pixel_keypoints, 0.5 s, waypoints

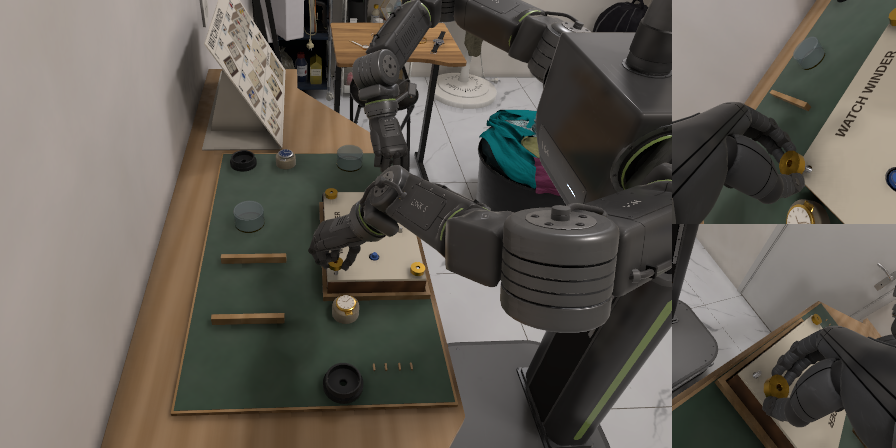R 111 -100 1048, -4 75 67, 30 64 -70, 19, tips 13 23 104, 20 55 105, 5 55 105, -8 35 49, -18 34 44. L -1 64 877, -3 75 66, 95 23 -22, 18, tips 13 -23 104, 20 -55 105, 5 -54 105, -8 -33 49, -18 -33 45. Base. Camera 1539, 3 -75 -67

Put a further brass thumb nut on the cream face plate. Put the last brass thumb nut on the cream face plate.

R571362498559434492568444504t501507499i499496499m500497499r500500500l500500500 L502473503507557505493552501t501493499i499504499m500503499r500500500l500500500 B500500500
